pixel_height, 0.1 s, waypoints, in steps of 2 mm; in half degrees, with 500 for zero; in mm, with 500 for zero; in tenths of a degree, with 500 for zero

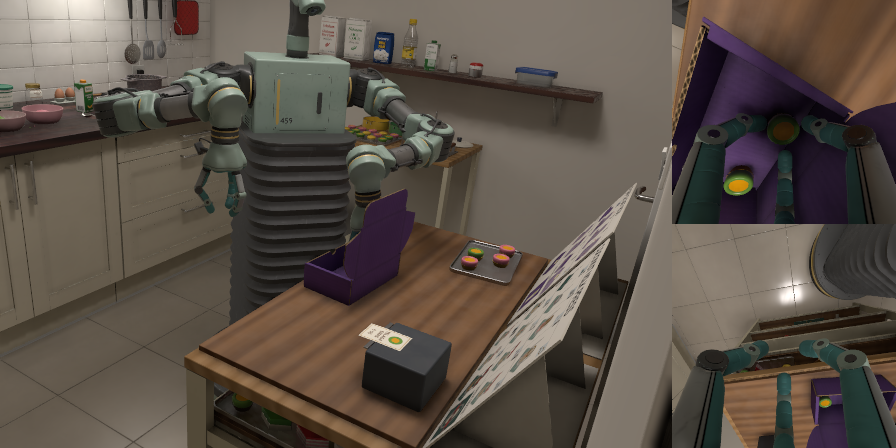R -214 463 1234, 0 100 0, 95 0 32, 42, tips 0 -29 147, 25 14 147, -25 15 147. L 136 581 1242, 18 98 -2, 90 -16 41, 47, tips 0 31 147, 27 -15 146, -28 -14 146. Base. Camera 1454, 3 37 93, 100 -8 0

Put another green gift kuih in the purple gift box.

R223205495500501500500t500500500i500500500m500500500 L374242461500501500499t500499500i500500500m500500500 B500501500
